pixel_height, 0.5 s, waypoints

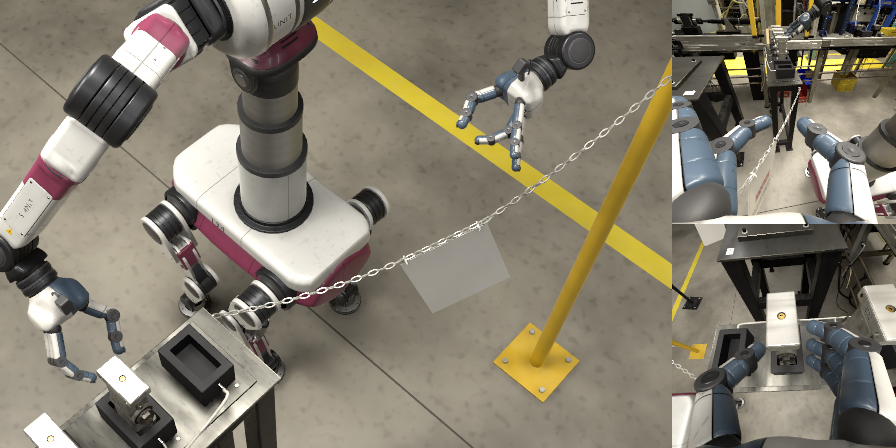R -324 1357 651, 58 63 -52, -68 1 -74, 46, tips 0 -31 144, 23 33 146, 0 33 146, -23 33 146. L 296 1297 1089, -76 30 -58, -60 5 80, 29, tips 0 24 145, 23 -101 131, 0 -22 146, -23 -101 131. Camera 1552, 3 83 56, 100 -4 0

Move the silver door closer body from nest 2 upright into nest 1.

R121383162500500500499t500498501i500491500m500498500r500491500 L473129255500500500501t500500500i500498498m500499500r500498498
